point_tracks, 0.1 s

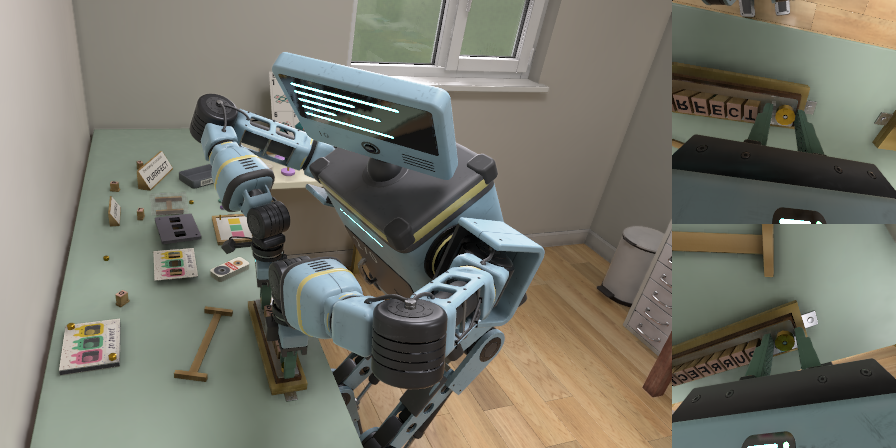R -163 172 1226, -10 87 49, -18 -50 85, 31. L -96 276 1049, -9 87 49, 24 49 -84, 31. Base. Camera 803, 10 -87 -48
0: (266.1, 254.0, 1.168)
1: (265.1, 304.7, 1.205)
2: (263.6, 291.1, 1.248)
10: (289.4, 315.5, 0.990)
11: (288.6, 372.8, 1.027)
12: (284.2, 354.3, 1.070)
base: (0.000, 0.000, 0.000)

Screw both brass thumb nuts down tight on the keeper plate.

0: (266.9, 254.8, 1.169)
1: (270.1, 304.6, 1.210)
2: (260.4, 292.1, 1.246)
10: (289.5, 315.6, 0.990)
11: (294.5, 371.0, 1.033)
12: (278.6, 356.0, 1.064)
